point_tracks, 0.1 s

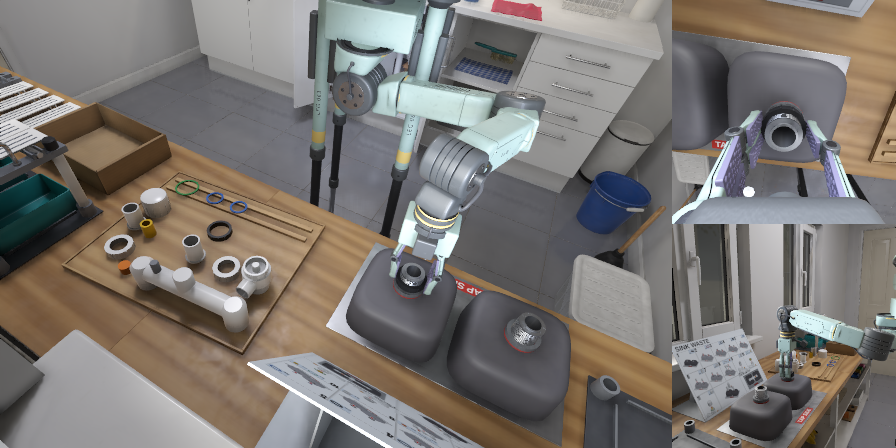R 140 91 672, -7 69 72, -94 -29 19, 54. Base. Camera 659, 7 -69 -72
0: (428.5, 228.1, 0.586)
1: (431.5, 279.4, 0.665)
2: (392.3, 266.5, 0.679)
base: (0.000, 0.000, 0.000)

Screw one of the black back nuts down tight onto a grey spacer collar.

0: (428.4, 228.0, 0.586)
1: (428.8, 279.1, 0.665)
2: (394.9, 266.8, 0.679)
